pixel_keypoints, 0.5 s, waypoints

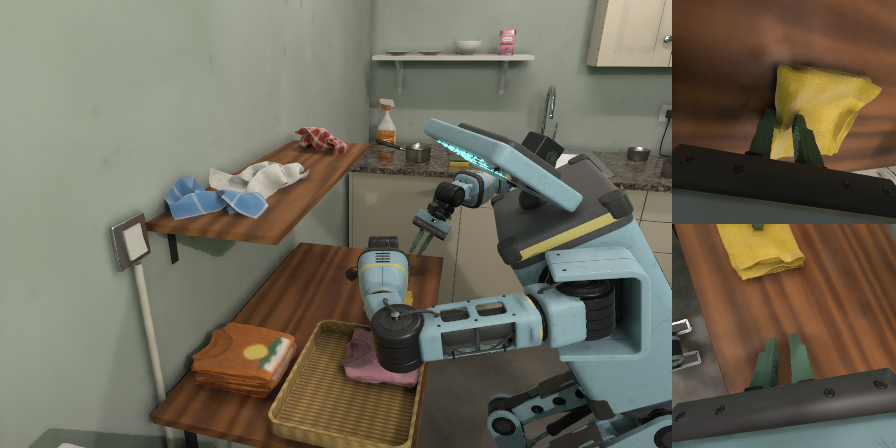R 248 85 1439, -52 85 -5, -84 -50 23, 14. L 133 224 1255, 9 77 63, 22 -63 74, 22. Base. Camera 1491, -1 -93 -37

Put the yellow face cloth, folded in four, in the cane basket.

R598490500 L547578499549615499548629507 B500500500
